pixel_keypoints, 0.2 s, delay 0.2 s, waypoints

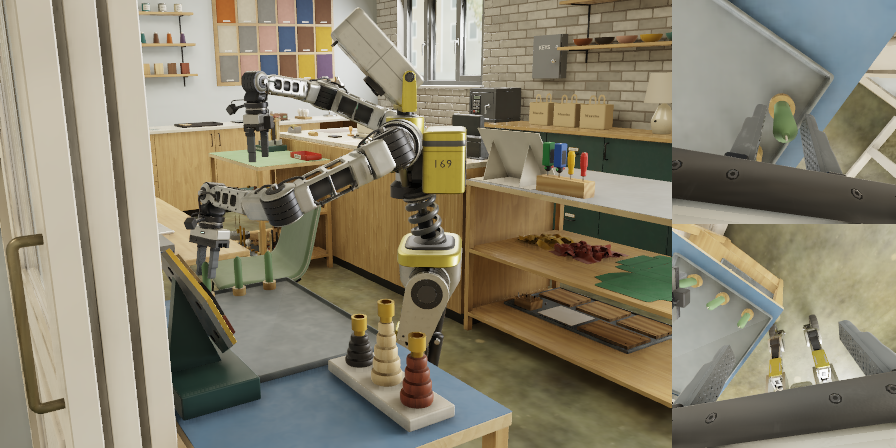R -224 -199 1897, 3 97 23, 19 -23 95, 110. L -344 128 1734, -11 99 7, -76 -13 64, 37. Base. Camera 1417, -3 -97 -23

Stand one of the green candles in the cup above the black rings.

R420334500 L375508501363572501377577501 B500500500
